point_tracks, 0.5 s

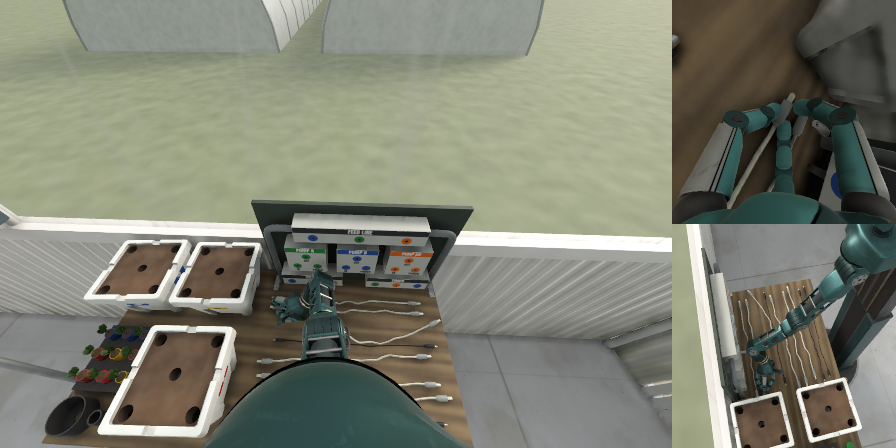R -213 316 892, -72 26 65, -4 -94 34, 17, tips 0 -12 154, 19 11 152, -14 8 153. Base. Camera 1652, 0 -67 -74
0: (298.5, 305.4, 0.814)
1: (278.7, 311.7, 0.886)
2: (279.1, 301.4, 0.898)
3: (0.000, -0.012, 0.154)
4: (0.019, 0.011, 0.152)
5: (-0.014, 0.008, 0.153)
base: (0.000, 0.000, 0.000)

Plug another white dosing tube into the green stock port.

0: (298.2, 304.2, 0.806)
1: (278.7, 308.2, 0.881)
2: (279.1, 301.9, 0.889)
3: (0.000, 0.003, 0.147)
5: (0.000, -0.001, 0.145)
